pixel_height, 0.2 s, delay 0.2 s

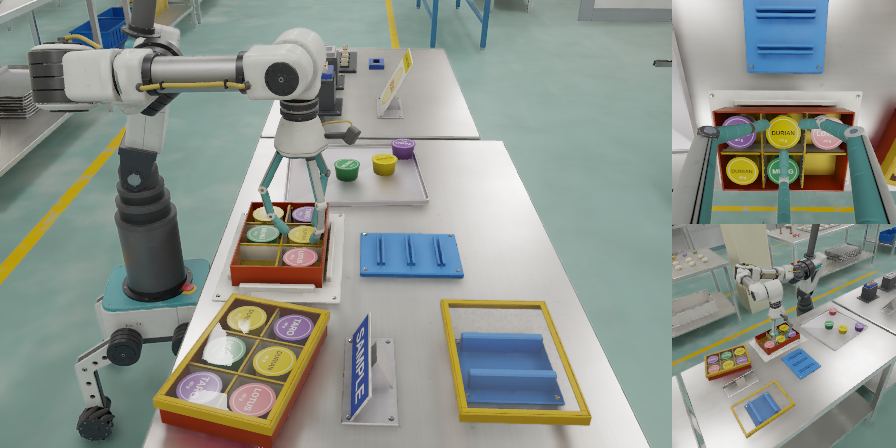R -57 545 929, 1 100 0, -53 0 -85, 50, tips 0 -32 200, 28 16 200, -27 16 199. Base. Camera 598, 0 50 87, 100 1 0

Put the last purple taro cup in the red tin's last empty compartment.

R309203090500504500505t500497500i502502500m498502501 B500500500
